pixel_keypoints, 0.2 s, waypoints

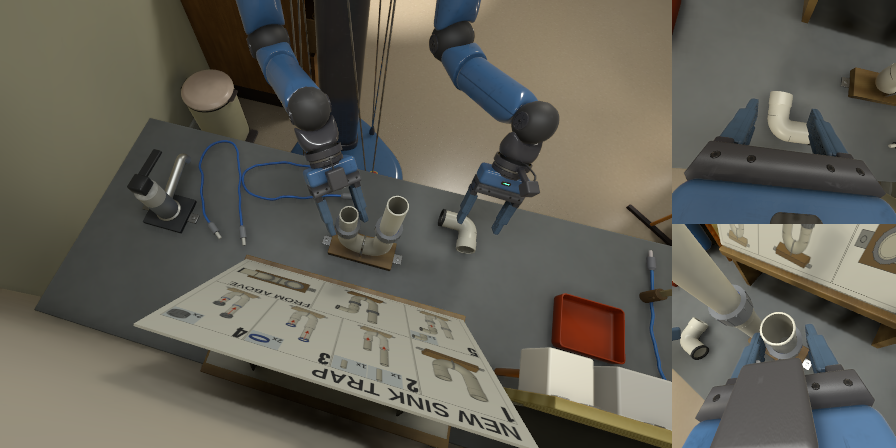R 22 -5 669, 31 89 33, -91 38 -16, 59. L 314 -5 735, -22 80 55, -96 -29 5, 69. Base. Camera 767, 0 -37 -93

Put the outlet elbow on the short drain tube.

R478422490524477506496514495 L668423500 B500500500
